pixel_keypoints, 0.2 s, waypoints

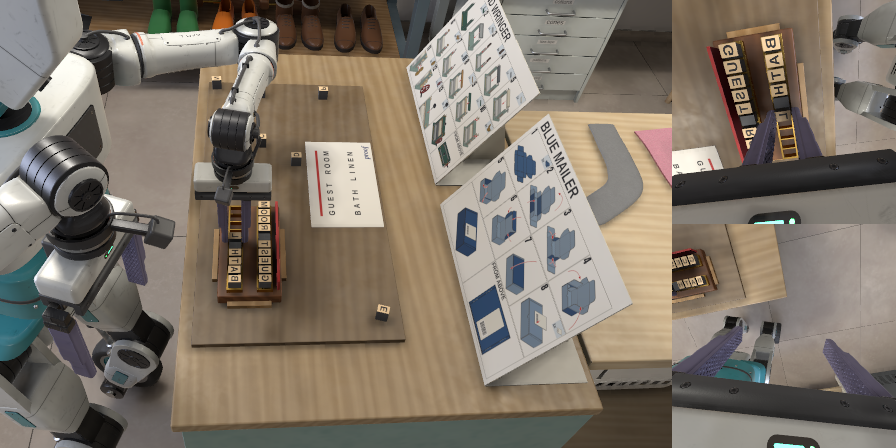R -280 119 800, -10 64 77, -25 73 -64, 128. L -190 19 1201, -10 65 76, -99 0 -13, 25. Base. Camera 1893, 10 -64 -76

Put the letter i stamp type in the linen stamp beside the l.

R258556500 L399431486386498487414498487 B500500500
